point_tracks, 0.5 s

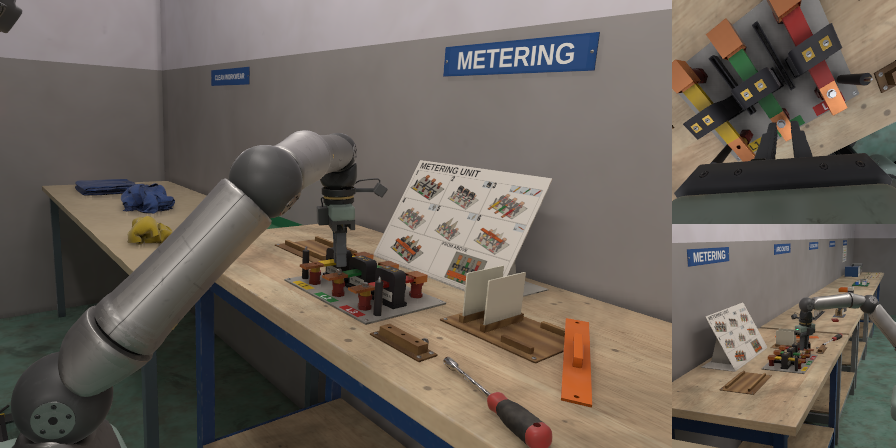R 9 73 1102, 2 98 21, 16 21 -97, 19. Base. Camera 385, 4 -98 -21
0: (337.8, 201.7, 1.076)
1: (337.6, 255.4, 1.121)
2: (340.7, 260.5, 1.083)
base: (0.000, 0.000, 0.000)

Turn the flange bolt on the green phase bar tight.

0: (340.9, 206.6, 1.082)
1: (332.5, 260.2, 1.121)
2: (344.6, 264.7, 1.092)
